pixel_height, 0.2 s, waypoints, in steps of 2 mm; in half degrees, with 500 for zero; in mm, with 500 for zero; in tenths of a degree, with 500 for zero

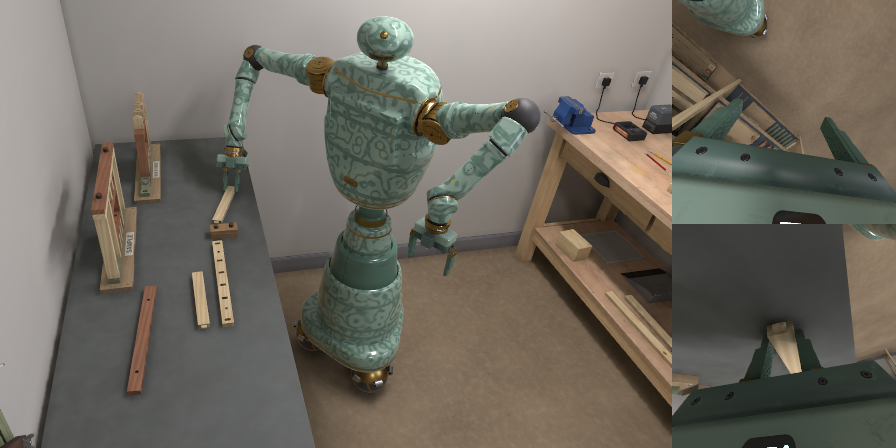R -314 1161 1744, -4 87 -50, 100 -1 -9, 31. L 336 1014 1207, 0 100 0, 76 0 -66, 110. Base. Camera 2021, 4 60 80, 100 -7 0

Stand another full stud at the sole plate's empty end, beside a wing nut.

R230183439502504500490 L428260504 B500500500
